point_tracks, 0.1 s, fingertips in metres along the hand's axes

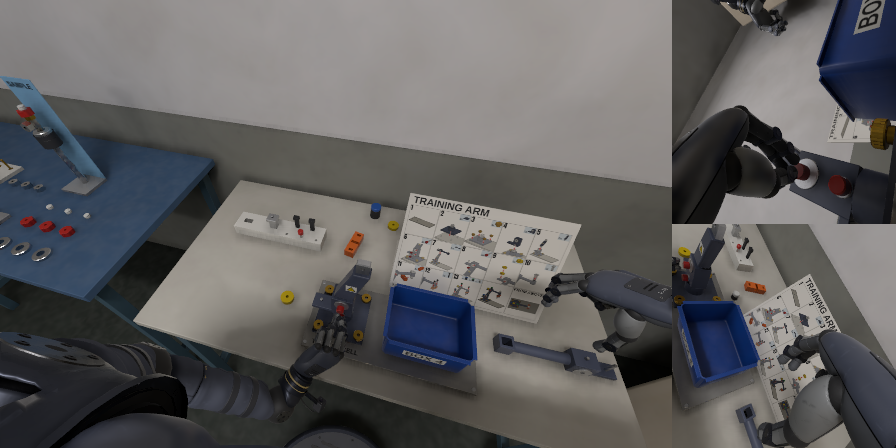R 390 157 460, 0 66 75, -43 -68 60, 70, tips 15 4 124, 24 89 126, 7 89 125, -10 40 66, -22 39 59. L 3 235 687, 26 -77 58, -67 29 68, 0, tips 15 -41 125, 24 -53 125, 7 -52 125, -10 -40 66, -22 -39 59. Base. Head 19 48. Camera 790, 0 -66 -75
0: (632.4, 282.2, 0.370)
1: (601.9, 345.2, 0.433)
2: (550.1, 296.6, 0.487)
3 thumb: (0.015, 0.004, 0.124)
4 index: (0.024, 0.089, 0.126)
5 middle: (0.007, 0.089, 0.125)
6 ring: (-0.010, 0.040, 0.066)
7 little: (-0.022, 0.039, 0.059)
10: (322.1, 372.7, 0.617)
11: (333.6, 319.8, 0.694)
12: (339.1, 319.3, 0.680)
13 thumb: (0.015, -0.041, 0.125)
14 index: (0.024, -0.053, 0.125)
15 middle: (0.007, -0.052, 0.125)
16 ring: (-0.010, -0.040, 0.066)
17 little: (-0.022, -0.039, 0.059)
base: (0.000, 0.000, 0.000)
head: (0.337, 0.846)

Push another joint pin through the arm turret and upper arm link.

0: (632.3, 282.1, 0.370)
1: (601.8, 345.1, 0.433)
2: (550.0, 296.5, 0.487)
6 ring: (-0.010, 0.041, 0.066)
7 little: (-0.021, 0.039, 0.059)
10: (323.2, 369.2, 0.622)
11: (334.4, 317.0, 0.699)
12: (340.0, 316.5, 0.685)
13 thumb: (0.016, -0.051, 0.122)
14 index: (0.022, -0.049, 0.124)
15 middle: (0.006, -0.047, 0.123)
16 ring: (-0.010, -0.040, 0.063)
17 little: (-0.021, -0.040, 0.057)
head: (0.336, 0.845)
